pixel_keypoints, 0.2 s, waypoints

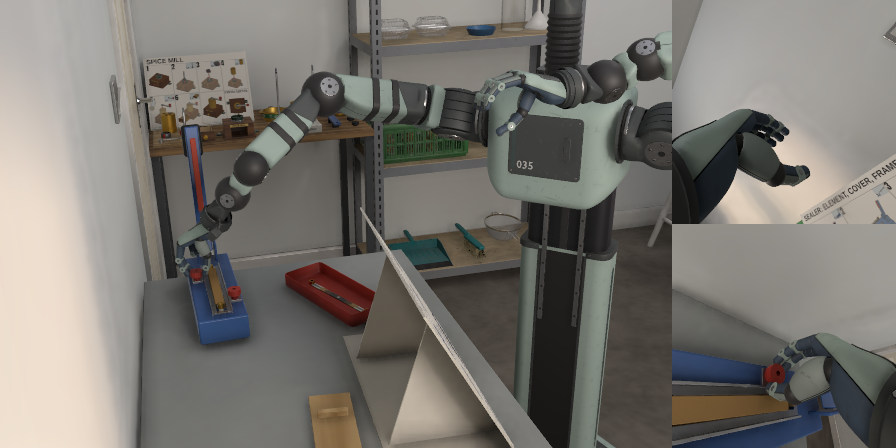R -292 98 1595, 4 92 38, -94 -10 33, 22, tips 9 21 104, 21 56 105, 5 55 104, -8 35 47. L 246 -171 1212, -71 71 3, 63 62 47, 49, tips 12 -8 104, 17 -70 105, 4 -70 105, -11 -71 102. Base. Camera 755, -4 -93 -37

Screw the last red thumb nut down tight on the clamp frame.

R354489500372568504348569495t501496500i500505500m500505500r500500501 L707258501666361501640314500t500500500i500500500m500500500r500500500 B500500500
